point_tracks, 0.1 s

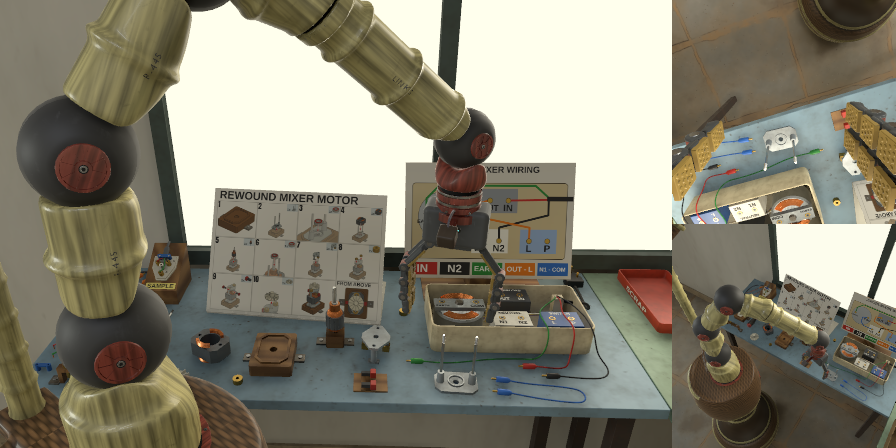R 177 133 897, 1 90 43, -95 -13 28, 113. Base. Camera 792, -2 -90 -44
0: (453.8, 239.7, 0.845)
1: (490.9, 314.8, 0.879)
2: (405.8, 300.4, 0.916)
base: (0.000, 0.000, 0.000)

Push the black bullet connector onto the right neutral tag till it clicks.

0: (468.5, 247.6, 0.866)
1: (492.0, 315.2, 0.912)
2: (433.0, 311.4, 0.924)
